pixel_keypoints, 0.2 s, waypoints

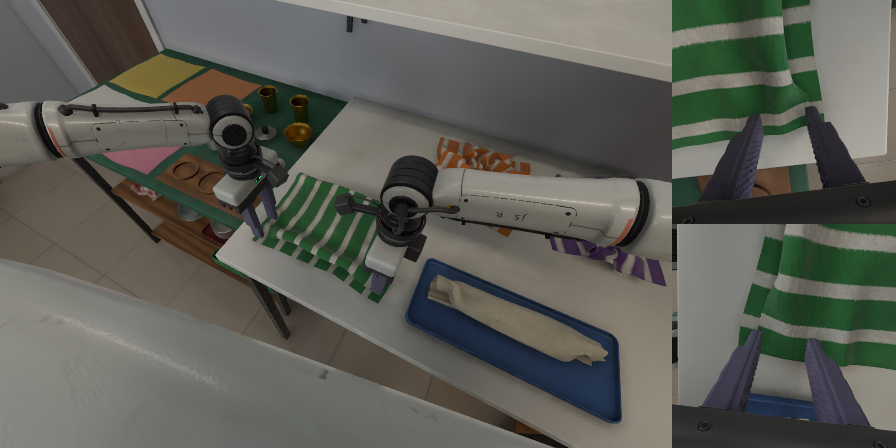R 92 103 563, 0 57 82, 46 -73 51, 44. L -159 -3 638, 0 58 82, -45 73 -51, 44. Base. Head 18 55. Camera 1334, 0 -57 -82

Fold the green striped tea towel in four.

R556523479540592482552552483 L414435480419507483436477484 B500500500 E500500
